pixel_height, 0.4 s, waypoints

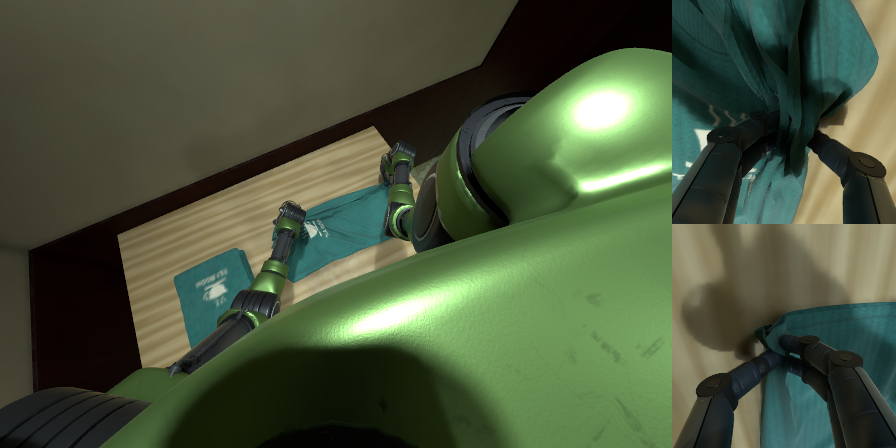R 246 928 575, 11 97 -20, 46 -22 -86, 0, tips 0 -8 144, 12 4 146, -12 5 146. L -175 945 379, 5 100 3, -50 1 87, 8, tips 0 20 145, 12 -5 147, -12 -6 147. Base. Camera 975, 0 93 36, 100 0 0

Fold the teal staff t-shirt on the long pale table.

R385182053500500500500t500526484i500479488m500479488 L295220045505499490492t500491498i500508497m500508497 B499500500
